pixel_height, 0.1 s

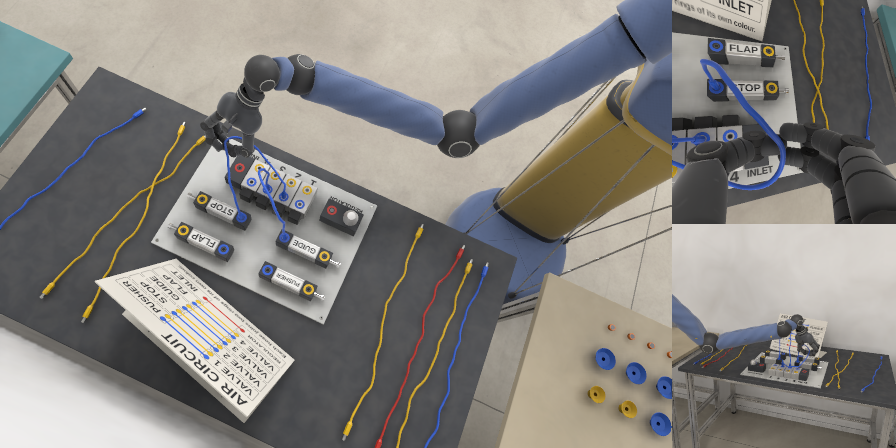R -184 1083 572, -42 88 -23, -81 -24 54, 0, tips 0 -8 157, 15 4 159, -15 4 159. Base. Camera 1251, 10 94 32, 99 -10 0

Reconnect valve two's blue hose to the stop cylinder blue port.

R224146204500513496500t500502499i500498499m500499499 B500500500
